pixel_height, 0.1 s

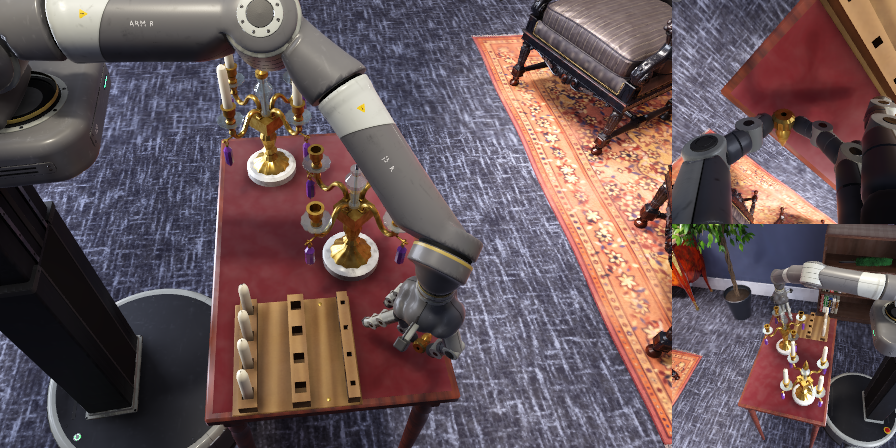R 175 844 413, 4 100 0, -77 3 64, 20, tips 0 -24 175, 30 102 174, 0 20 177, -30 95 176. Base. Camera 917, 2 78 63, 100 -2 0

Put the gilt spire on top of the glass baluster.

R421336090498452502485t500505498i500506496m500493497r500499500 B500500500
